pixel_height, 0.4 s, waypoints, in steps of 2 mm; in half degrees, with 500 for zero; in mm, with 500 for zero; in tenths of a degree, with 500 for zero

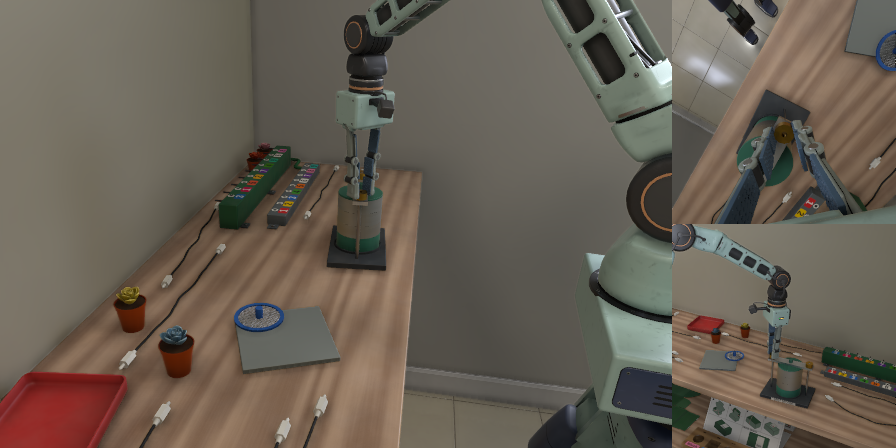R 61 366 1022, 0 100 -1, -78 0 -62, 26. Base. Camera 1391, 1 40 92, 100 -3 0

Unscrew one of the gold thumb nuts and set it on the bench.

R360182515500398502490 B500500500
